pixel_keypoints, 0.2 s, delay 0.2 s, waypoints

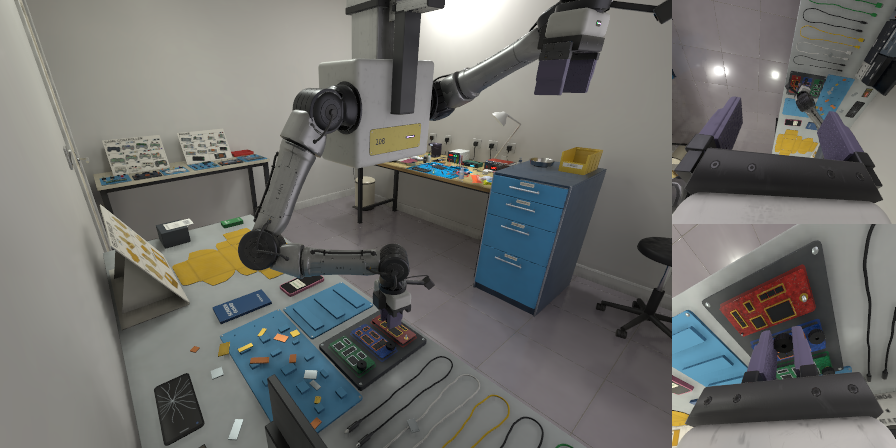R 145 250 847, 4 90 43, 42 37 -83, 22. L 380 -230 536, 2 91 40, -80 26 -54, 94. Base. Camera 1449, -2 -91 -40

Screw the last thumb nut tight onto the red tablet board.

R573596493565648484575658498 L745167501709296500738293501
